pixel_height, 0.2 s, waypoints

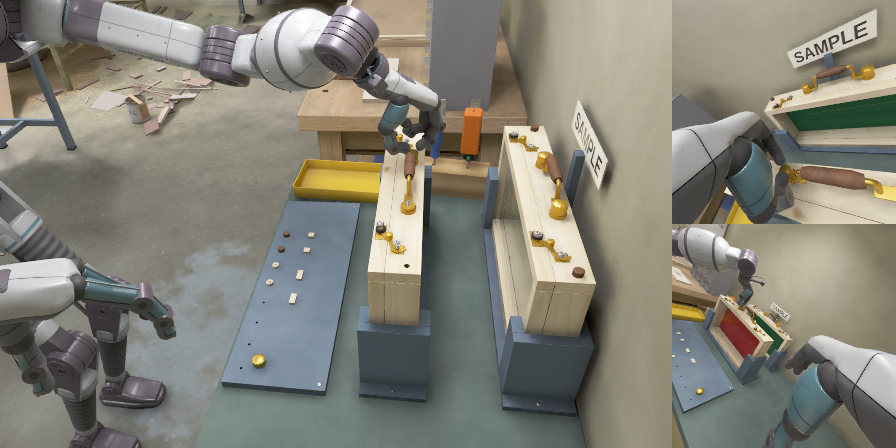R -281 436 360, 27 96 11, 90 -29 33, 119, tips 21 -14 152, 30 130 154, 6 130 155. L 110 512 864, -1 100 -2, -89 -2 -45, 2, tips 24 -42 133, 27 -75 136, 8 -54 93. Base. Camera 783, -4 62 79, 100 6 0

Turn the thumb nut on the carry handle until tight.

R099348347500500500500t500500500 L410153265503477500501t500500500i500500500m500499500 B500500500
